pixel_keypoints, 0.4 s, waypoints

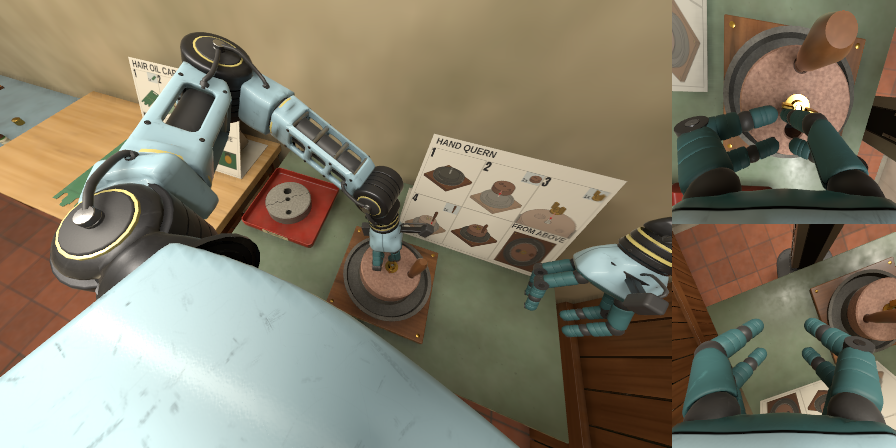R 358 141 375, -28 73 63, -75 -58 33, 41, tips 19 -29 131, 19 29 131, -19 29 131, -19 -28 131. L 134 77 553, 28 59 75, -26 80 -54, 0, tips 1 3 134, 19 -13 106, -19 -12 105, -19 13 106. Base. Head 37 60. Camera 647, 0 -50 -86

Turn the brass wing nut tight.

R793559501734645501695606501t500500500i500500500m500500500r500500500 L555527460559571470560564463t499495498i500500500m500500501r500500501 B500500500 E499500
